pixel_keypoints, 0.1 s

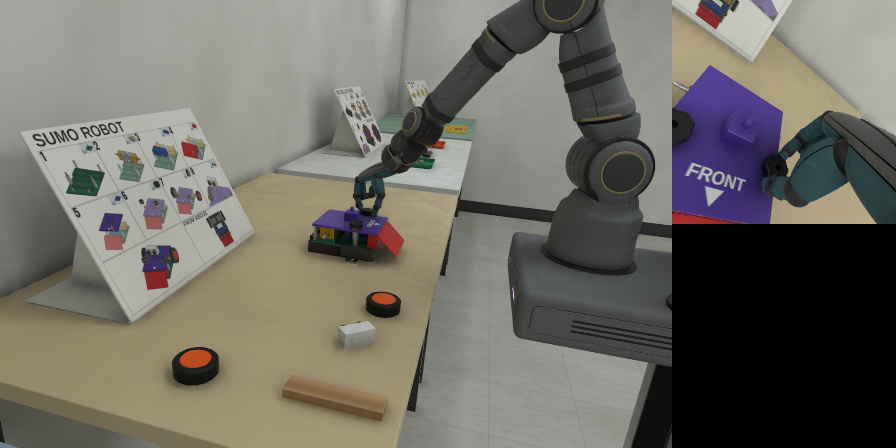R 68 -30 1046, -5 95 31, -77 -23 59, 11, tips 12 23 104, 13 55 105, 5 38 53. Base. Camera 378, 5 -95 -32

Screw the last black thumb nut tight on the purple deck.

R533395497532480500527477497t507534484i506469483m500500500 B500500500
